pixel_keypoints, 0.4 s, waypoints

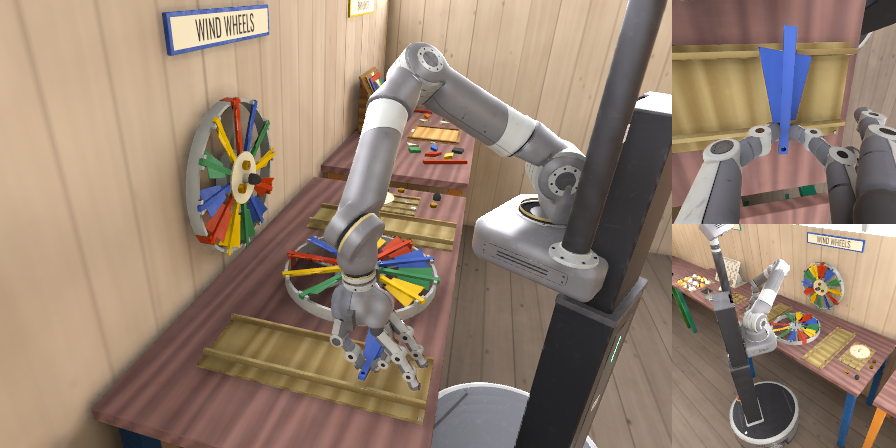R 60 263 909, 10 90 42, 92 7 -39, 8, tips 0 -16 175, 30 100 175, 0 16 178, -30 99 174. Base. Camera 1520, 2 -89 -46

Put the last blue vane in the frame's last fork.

R526568526525641528531648524t500515493i500498500m500475489r500495502 B500500500
